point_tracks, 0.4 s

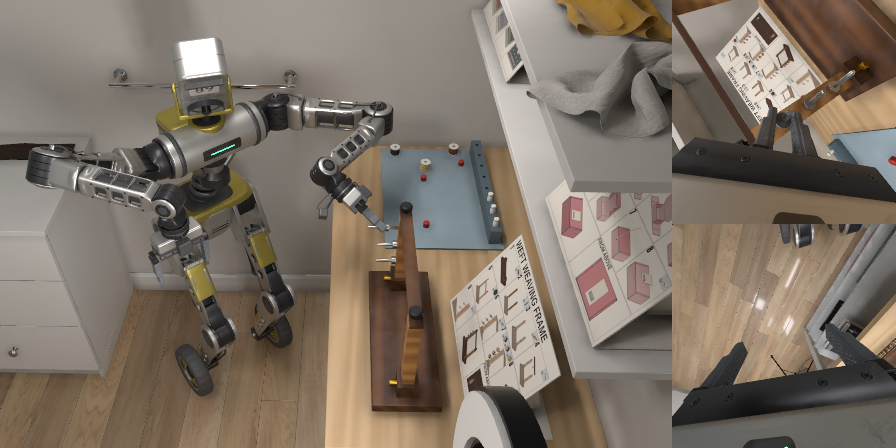R -364 103 1598, 0 73 68, 79 -42 45, 110. L 119 7 1733, 72 69 -4, 2 3 100, 20. Base. Camera 1437, 0 -73 -68
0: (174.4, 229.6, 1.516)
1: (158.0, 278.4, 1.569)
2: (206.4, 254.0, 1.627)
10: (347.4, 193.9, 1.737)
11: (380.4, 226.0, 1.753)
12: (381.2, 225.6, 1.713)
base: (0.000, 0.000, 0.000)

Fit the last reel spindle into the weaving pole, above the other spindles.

0: (174.4, 229.5, 1.516)
1: (158.0, 278.3, 1.569)
2: (206.4, 253.9, 1.627)
10: (350.8, 193.7, 1.737)
11: (384.0, 225.8, 1.743)
12: (384.5, 225.5, 1.721)
